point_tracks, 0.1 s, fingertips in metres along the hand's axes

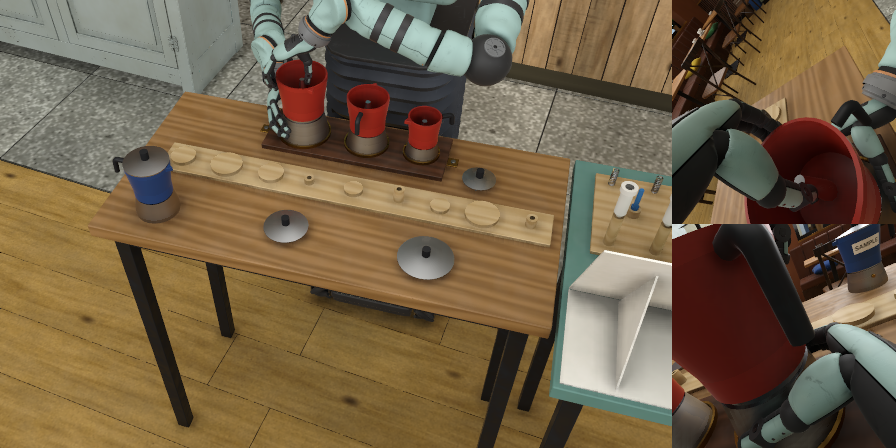R -70 -218 1510, 74 65 -16, -62 58 -53, 81, tips 12 -10 103, 18 89 104, 4 91 104. L -89 -283 1434, 3 65 76, 99 -10 5, 49, tips 13 -8 105, 17 -69 105, 3 -69 105. Base. Camera 1788, -1 -69 -73
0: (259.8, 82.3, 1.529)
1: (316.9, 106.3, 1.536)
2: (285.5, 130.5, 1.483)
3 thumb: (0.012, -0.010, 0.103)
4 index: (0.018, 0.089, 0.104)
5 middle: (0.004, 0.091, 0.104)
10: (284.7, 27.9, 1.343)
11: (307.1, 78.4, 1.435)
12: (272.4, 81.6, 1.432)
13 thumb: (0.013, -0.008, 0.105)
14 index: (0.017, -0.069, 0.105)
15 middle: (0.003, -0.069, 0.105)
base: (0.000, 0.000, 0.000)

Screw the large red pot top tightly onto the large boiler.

0: (259.9, 82.8, 1.528)
1: (315.8, 107.7, 1.534)
2: (287.0, 130.0, 1.485)
3 thumb: (0.011, 0.021, 0.106)
4 index: (0.018, 0.074, 0.107)
5 middle: (0.004, 0.077, 0.106)
10: (284.3, 26.5, 1.345)
11: (303.5, 78.8, 1.434)
12: (276.3, 78.6, 1.438)
13 thumb: (0.013, -0.025, 0.103)
14 index: (0.017, -0.058, 0.104)
15 middle: (0.003, -0.065, 0.104)
